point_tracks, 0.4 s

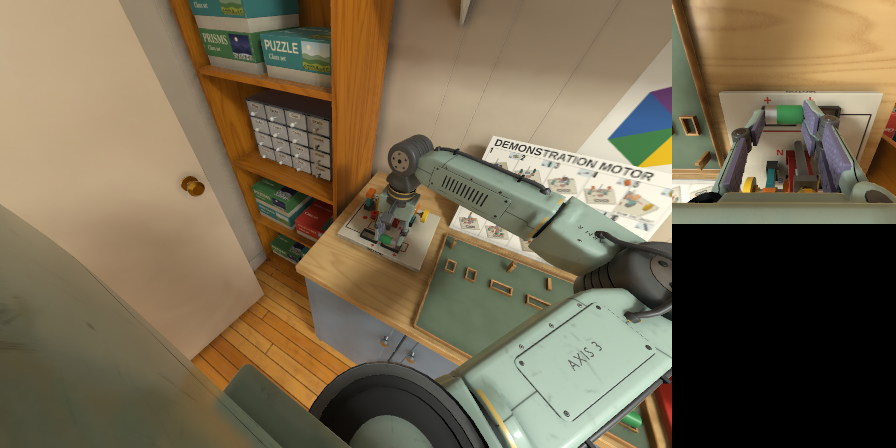R 152 32 632, 0 70 72, -85 -37 37, 47. Base. Camera 562, 0 -69 -72
0: (397.3, 201.8, 0.546)
1: (400.4, 239.2, 0.619)
2: (377.9, 229.9, 0.644)
base: (0.000, 0.000, 0.000)

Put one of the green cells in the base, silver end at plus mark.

0: (376.4, 191.5, 0.583)
1: (379.8, 226.9, 0.660)
2: (362.8, 219.9, 0.680)
